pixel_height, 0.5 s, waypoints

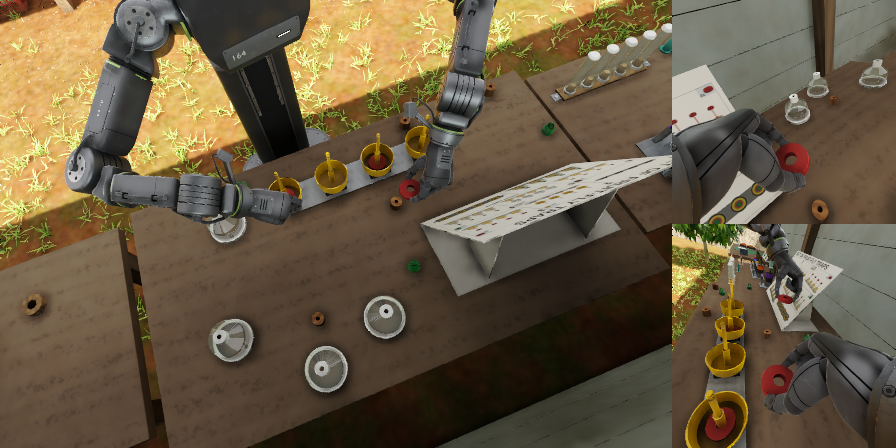R -162 686 338, 11 91 41, 97 -1 -24, 25, tips 12 13 104, 13 64 105, 5 37 57, -8 35 51, -18 34 46. L 104 679 349, -42 90 -6, -12 0 99, 27, tips 13 -9 105, 13 -59 106, 5 -38 54, -9 -35 48, -18 -35 44. Base. Camera 841, -8 92 38, 100 8 0

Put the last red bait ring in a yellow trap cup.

R286201154500500500485t500505499i500495499m500500500r500500500l501499500 L411190162500500500484t500492500i501507498m500500500r500500500l500501501 B436495588
